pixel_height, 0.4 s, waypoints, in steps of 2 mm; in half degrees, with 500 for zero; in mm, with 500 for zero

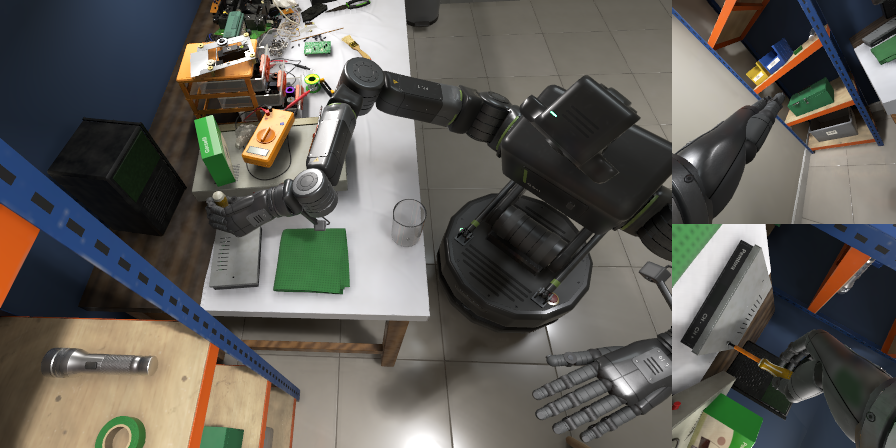R -282 645 433, -75 29 60, -60 11 -80, 14, tips 16 31 124, 22 59 125, 4 60 124, -11 58 121, -27 58 110. L 318 651 80, -39 91 -16, 84 42 34, 30, tips 56 -104 75, 27 -144 97, 5 -154 101, -18 -145 98, -39 -121 88. Camera 1530, -6 86 51, 100 7 0

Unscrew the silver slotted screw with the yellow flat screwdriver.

R225206441499448499486t505544476i498474486m501491496r500495498l500500500 L570384440500500500501t500500499i500500500m500499499r500500500l500498497
